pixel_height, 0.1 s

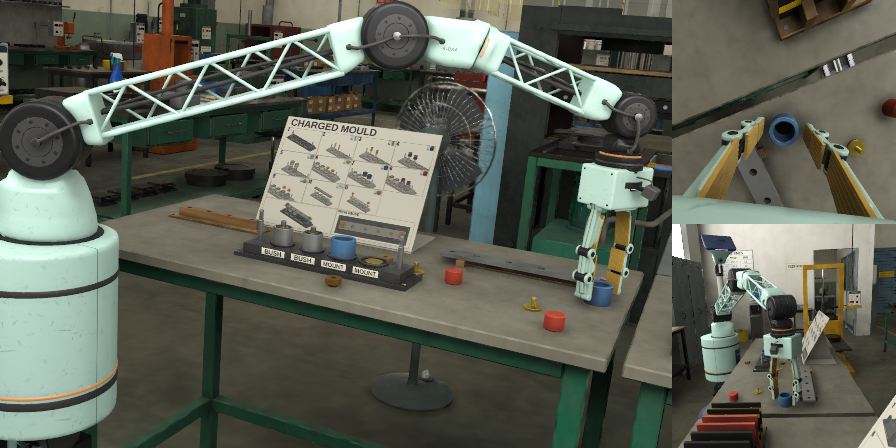R 560 442 1517, 0 100 0, -83 0 -56, 79. Base. Camera 481, 2 23 97, 100 -8 0

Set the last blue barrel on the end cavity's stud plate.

R598283038500500500464 B500500500
